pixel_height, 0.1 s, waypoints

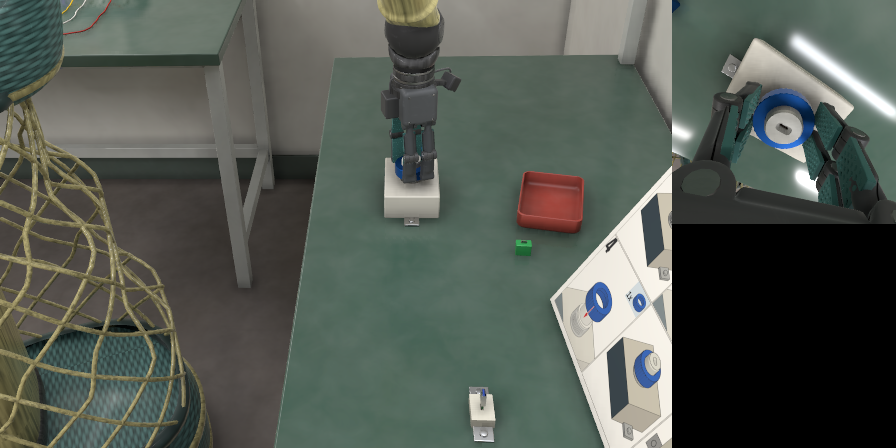R 97 690 1080, 0 100 0, 22 0 -97, 54. Base. Camera 764, -3 60 80, 100 4 0

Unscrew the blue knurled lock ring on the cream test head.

R412160074500503500511 B500500500
